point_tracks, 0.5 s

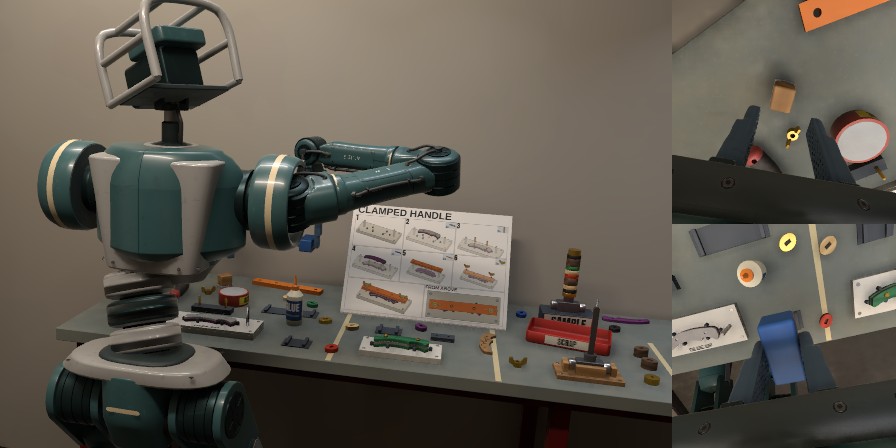R -64 41 1527, -5 97 22, 98 9 -18, 30. L -310 77 1877, -4 98 22, 59 20 -78, 47. Base. Camera 1388, 5 -98 -21
0: (309.2, 189.0, 1.501)
1: (296.7, 239.8, 1.532)
2: (317.8, 241.8, 1.523)
10: (225.0, 208.6, 1.851)
11: (230.4, 253.3, 1.851)
12: (219.4, 247.8, 1.903)
base: (0.000, 0.000, 0.000)

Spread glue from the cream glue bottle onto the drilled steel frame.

0: (309.4, 189.0, 1.501)
1: (298.6, 239.9, 1.531)
2: (316.1, 241.6, 1.523)
10: (225.3, 208.7, 1.851)
11: (230.5, 253.3, 1.851)
12: (219.5, 247.8, 1.903)
base: (-0.015, -0.040, 0.042)
